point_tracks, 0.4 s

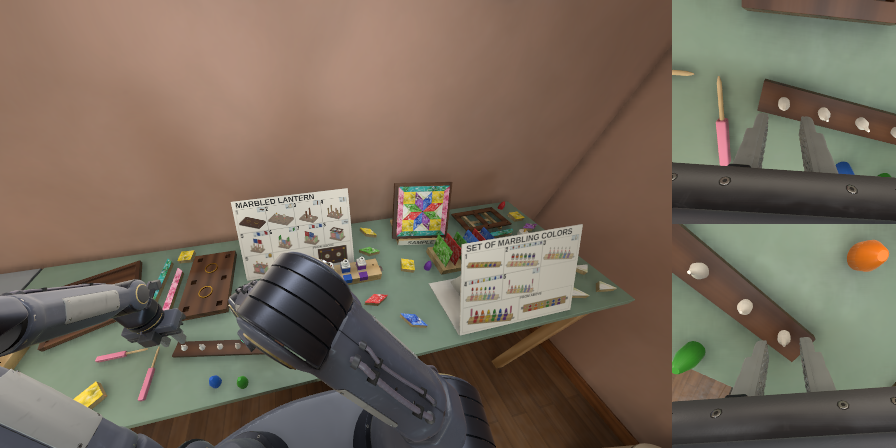R -189 333 645, 0 74 68, 67 -50 55, 29. L -448 321 620, 0 74 68, 98 -14 16, 29. Base. Camera 735, 0 -74 -67
0: (260.0, 320.3, 0.563)
1: (262.1, 345.7, 0.631)
2: (276.4, 332.2, 0.658)
10: (148.9, 319.8, 0.539)
11: (182.8, 337.1, 0.624)
12: (163.3, 341.1, 0.616)
base: (0.000, 0.000, 0.000)

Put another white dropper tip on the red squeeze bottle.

0: (262.7, 325.7, 0.583)
1: (264.5, 349.7, 0.651)
2: (278.3, 336.4, 0.678)
10: (148.9, 319.8, 0.539)
11: (182.9, 337.1, 0.624)
12: (163.4, 341.1, 0.616)
